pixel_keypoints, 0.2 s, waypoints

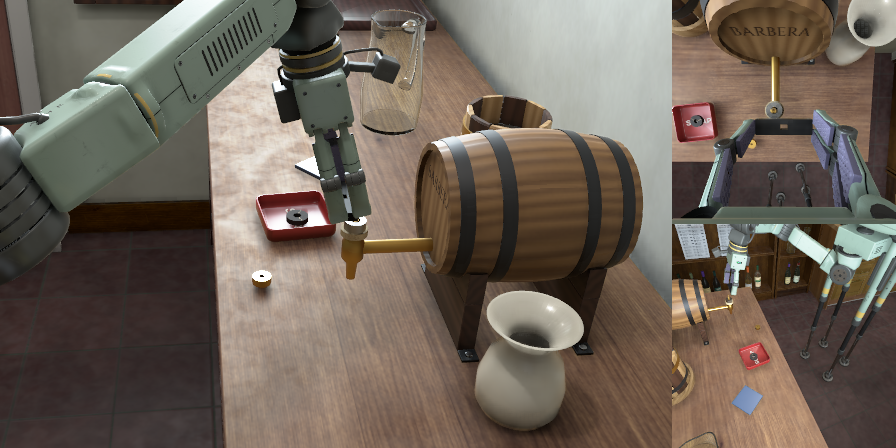R 7 -40 914, 20 82 54, 15 52 -84, 71. Camera 637, 6 -85 -52

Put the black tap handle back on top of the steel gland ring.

R496299519511415515524470520
